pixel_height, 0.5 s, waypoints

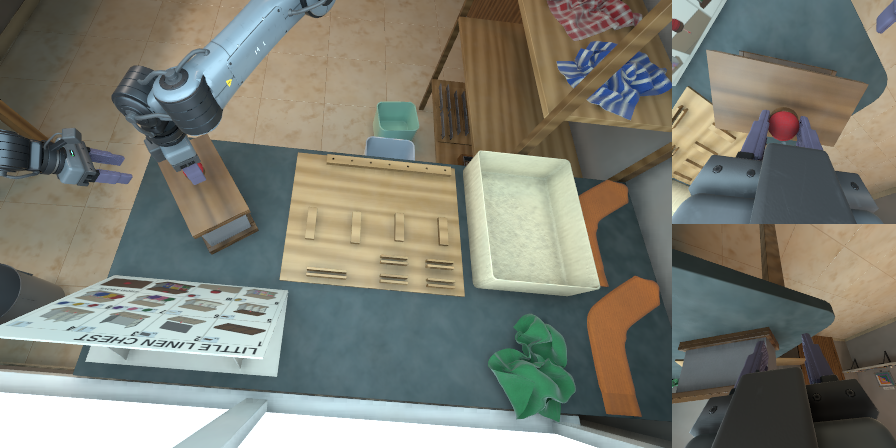R -483 705 420, 53 78 32, -52 0 85, 50. L -268 607 368, 1 100 0, -53 0 85, 41. Base. Camera 796, 6 92 38, 100 -7 0

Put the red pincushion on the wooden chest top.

R120168091 L194173171500500500490 B500500500
